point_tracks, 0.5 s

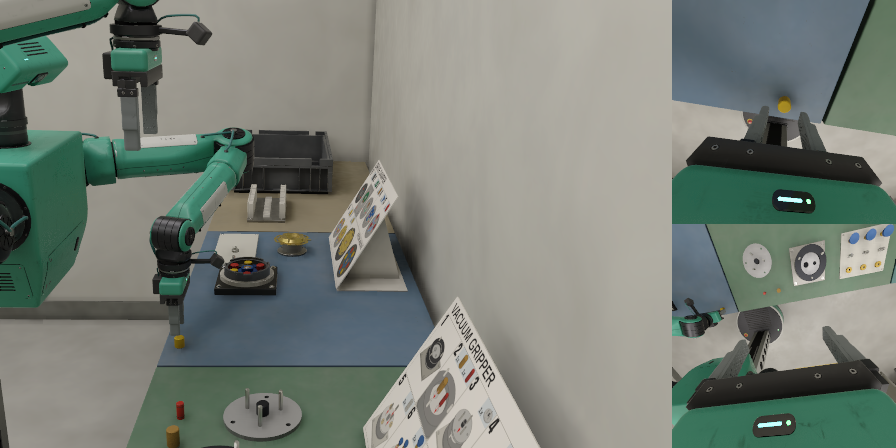R -280 -131 997, -3 95 31, 5 31 -95, 110. L -347 218 1509, -3 95 32, 6 32 -95, 44. Base. Camera 743, 3 -95 -31
0: (136.3, 46.7, 0.960)
1: (149.9, 124.2, 1.059)
2: (130.7, 141.4, 0.936)
10: (173.6, 272.2, 1.471)
11: (173.7, 329.9, 1.479)
12: (178.4, 316.5, 1.539)
base: (0.000, 0.000, 0.000)

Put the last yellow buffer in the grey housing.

0: (136.3, 46.7, 0.960)
1: (150.0, 124.3, 1.059)
2: (130.8, 141.5, 0.936)
10: (173.3, 284.4, 1.481)
11: (173.4, 341.6, 1.488)
12: (178.1, 327.9, 1.549)
